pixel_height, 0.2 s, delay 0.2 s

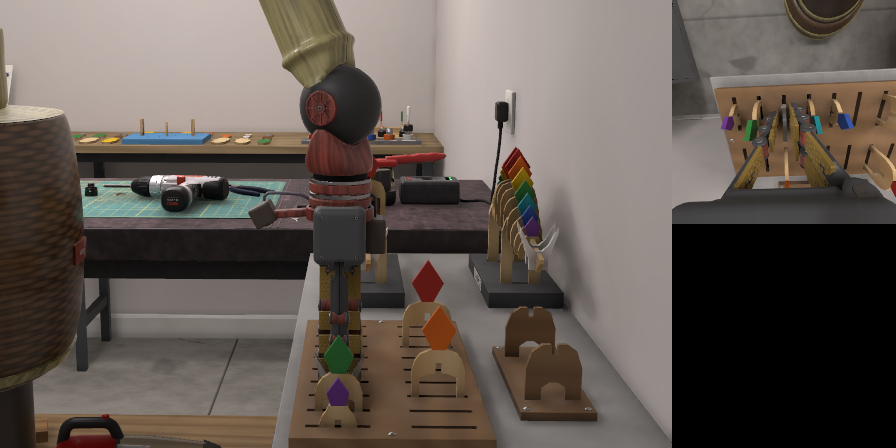R 4 351 1005, 0 100 0, 2 0 100, 18. Camera 382, 0 19 98, 100 0 0

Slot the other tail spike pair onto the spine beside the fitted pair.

R339367030500500500483
